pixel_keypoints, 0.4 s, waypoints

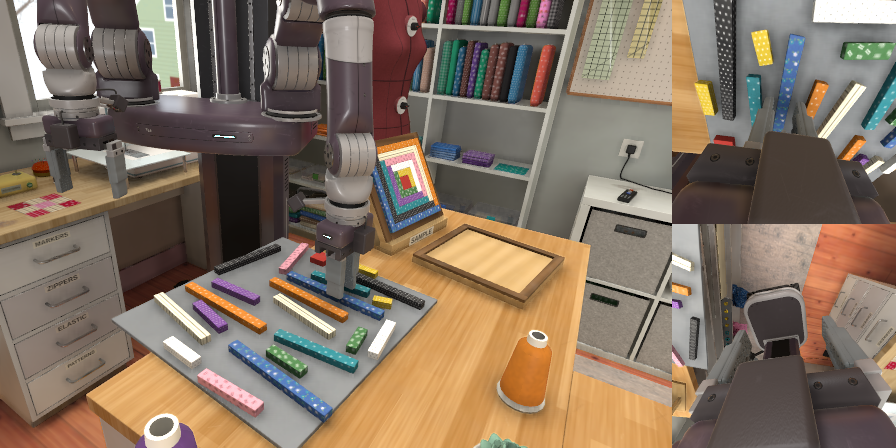R -425 -65 743, -5 91 41, -99 -11 11, 94. L 9 102 714, -6 91 41, -57 31 -76, 27. Base. Camera 1130, 5 -91 -41

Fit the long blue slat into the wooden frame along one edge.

R243339500287448500227439500 L508502508495608508511590507 B500500500
